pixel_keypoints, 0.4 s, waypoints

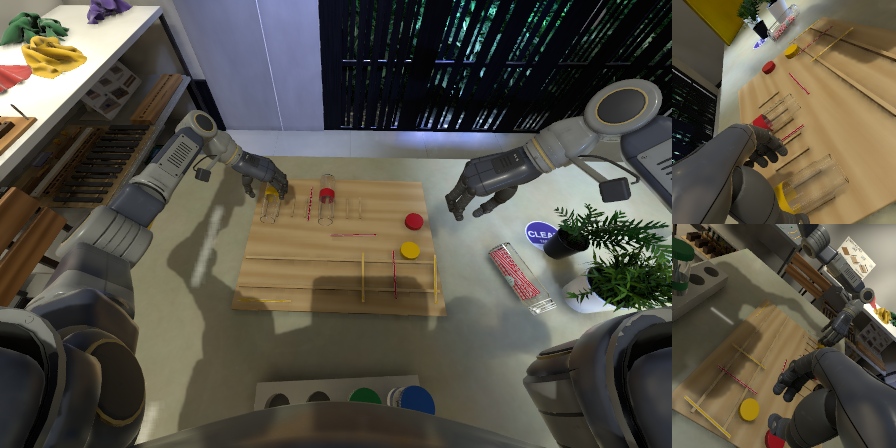R 260 -23 508, 0 54 84, -100 -1 1, 20, tips 15 29 124, 24 64 125, 6 65 125, -10 40 66, -21 39 59. L -200 -86 750, 1 54 84, -100 -2 3, 70, tips 15 -4 124, 22 -89 125, 4 -89 125, -13 -90 122, -28 -91 108. Base. Head 0 57. Camera 669, 0 -54 -84

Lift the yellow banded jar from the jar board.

R663415500643481500619481500t500500500i500500500m500500500r500500500l501500499 L422422545420463538446464539t500493500i500507500m500507500r500507500l500507501 B500500500 E500499
